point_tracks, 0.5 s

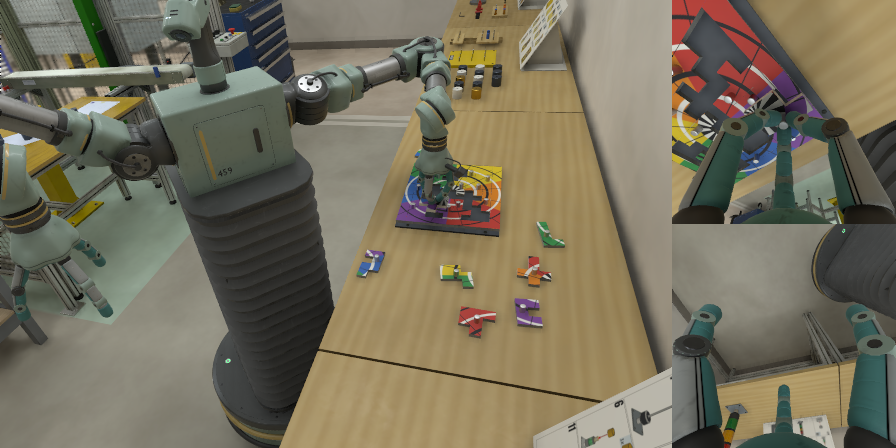R -437 116 761, 11 79 60, 88 -36 31, 142, tips 0 -82 147, 71 41 147, -71 41 147. L 257 -70 1194, 11 80 59, -46 57 -68, 6, tips 0 11 146, 11 -6 146, -9 -5 146. Base. Camera 1578, -11 -80 -60
0: (39.9, 236.7, 0.690)
1: (22.9, 312.0, 0.736)
2: (125.0, 273.2, 0.786)
3: (0.000, -0.082, 0.147)
4: (0.071, 0.041, 0.147)
5: (-0.071, 0.041, 0.147)
10: (433.2, 156.1, 1.122)
11: (430.7, 199.0, 1.185)
12: (433.9, 193.7, 1.203)
13: (0.000, 0.011, 0.146)
14: (0.011, -0.006, 0.146)
15: (-0.009, -0.005, 0.146)
base: (0.000, 0.000, 0.000)

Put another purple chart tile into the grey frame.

0: (39.9, 236.6, 0.690)
1: (22.9, 312.0, 0.736)
2: (125.0, 273.2, 0.786)
10: (443.1, 141.7, 1.200)
11: (440.7, 182.0, 1.265)
12: (442.8, 178.3, 1.278)
13: (0.000, 0.002, 0.141)
14: (-0.002, 0.001, 0.138)
15: (0.004, 0.002, 0.138)
